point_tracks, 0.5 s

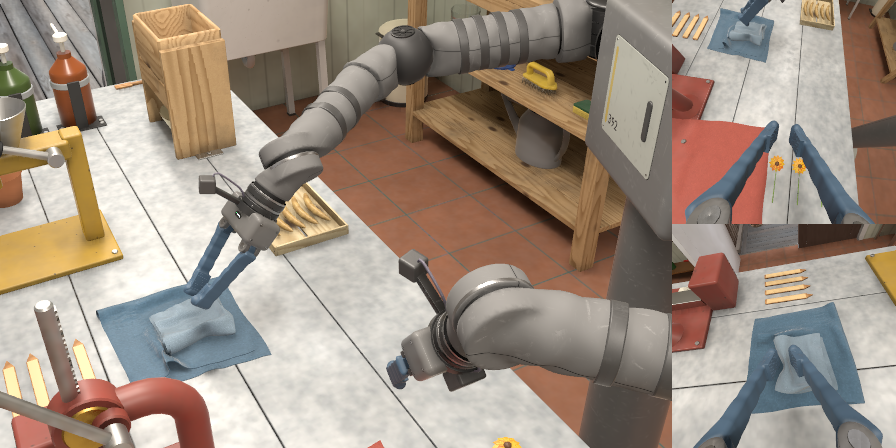R -210 108 1225, -57 81 14, -48 -47 74, 16. L 90 176 963, -24 36 90, 90 -26 35, 18. Camera 1701, -3 -83 -55
0: (242.0, 230.0, 1.209)
1: (202.8, 299.1, 1.212)
2: (194.5, 286.6, 1.239)
10: (445.8, 346.6, 0.855)
11: (422.7, 363.3, 0.970)
12: (395.6, 373.5, 0.957)

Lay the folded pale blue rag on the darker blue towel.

0: (238.8, 251.0, 1.222)
1: (201.1, 321.0, 1.222)
2: (190.9, 305.0, 1.255)
10: (445.8, 346.5, 0.855)
11: (422.7, 363.2, 0.970)
12: (395.6, 373.4, 0.957)
